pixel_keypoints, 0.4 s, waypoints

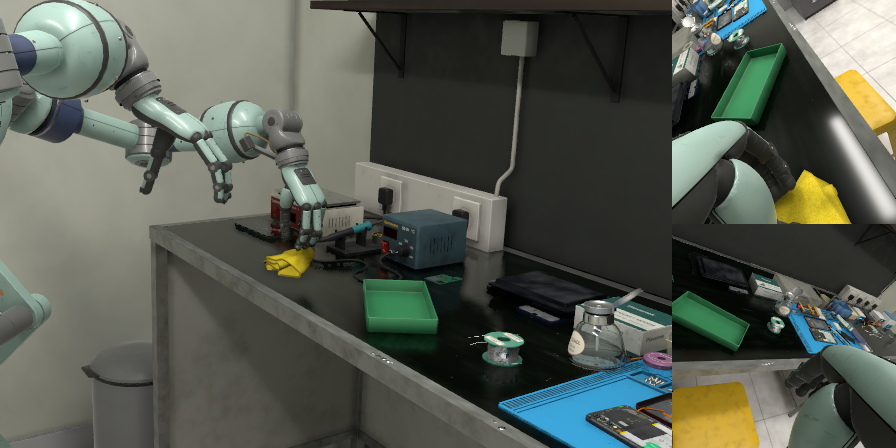R -215 -49 1166, -4 97 23, 98 8 -18, 96, tips 15 -12 123, 21 106 124, 4 106 125, -13 107 122. L -79 27 1560, -18 91 37, -66 -39 64, 30, tips 15 -24 125, 23 -69 126, 6 -70 125, -10 -40 66. Camera 460, 4 -97 -23

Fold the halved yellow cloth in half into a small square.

R349321500 L460427510446511506460522508t500500500i500500500m500500500r500500500
